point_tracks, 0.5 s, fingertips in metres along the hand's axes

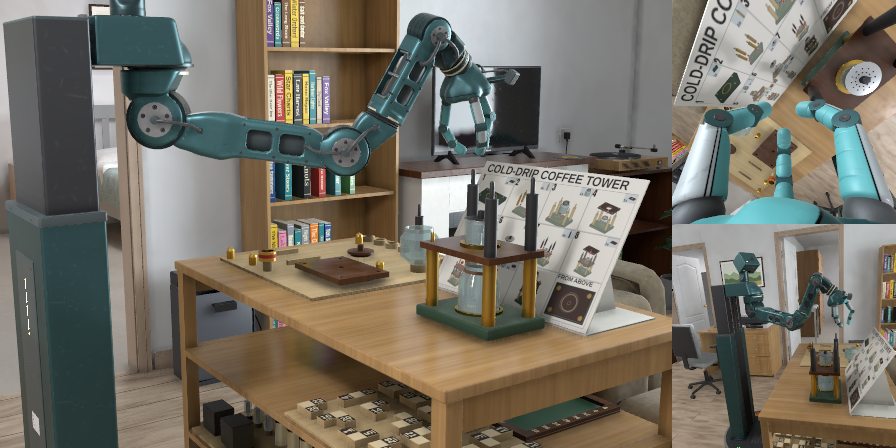R 270 -153 1615, 20 95 25, -74 32 -59, 34, tips 0 -26 153, 22 13 153, -21 12 152. Base. Camera 1273, -1 -98 -18
0: (463.4, 83.5, 1.585)
1: (482.4, 140.8, 1.631)
2: (464.6, 148.1, 1.599)
3 thumb: (0.000, -0.026, 0.153)
4 index: (0.022, 0.013, 0.153)
5 middle: (-0.021, 0.012, 0.152)
base: (0.000, 0.000, 0.000)

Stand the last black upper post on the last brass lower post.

0: (454.9, 97.0, 1.734)
1: (471.0, 147.3, 1.792)
2: (458.7, 155.6, 1.753)
5 middle: (-0.022, 0.013, 0.152)
